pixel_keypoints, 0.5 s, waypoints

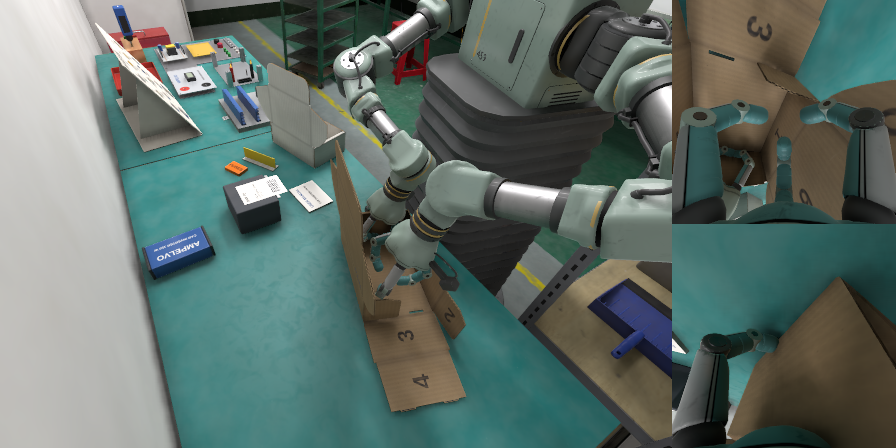R 85 32 869, -32 67 67, 23 74 -63, 6, tips 0 -15 133, 2 6 131, -9 6 131. L 96 110 660, -34 68 65, -42 51 -75, 39, tips 0 28 133, 24 -14 133, -23 -13 132. Base. Camera 655, 3 -69 -72

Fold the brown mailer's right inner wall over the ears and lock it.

R519467497501515492504523498t500514490i487488487m512493490 L544522498514596503522573489t500494498i491505497m508504497 B500500500
